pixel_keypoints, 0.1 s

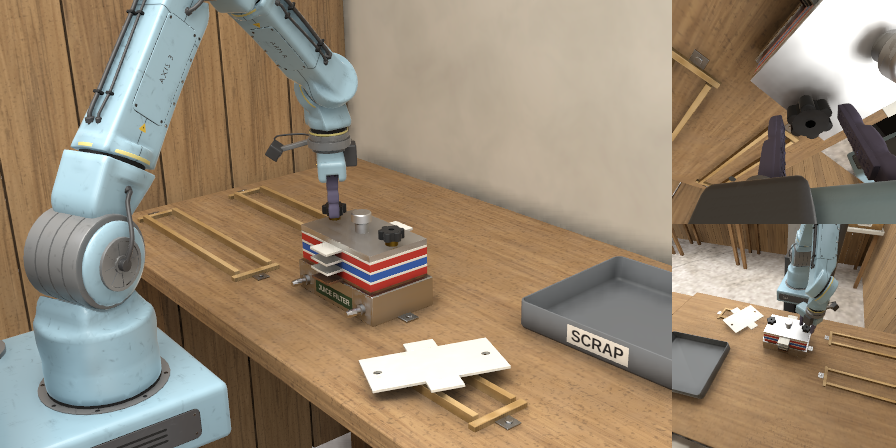R -6 -40 1537, 6 94 35, 5 35 -94, 47. Base. Camera 634, -5 -94 -35

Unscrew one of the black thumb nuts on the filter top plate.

R498358499511454496494473501
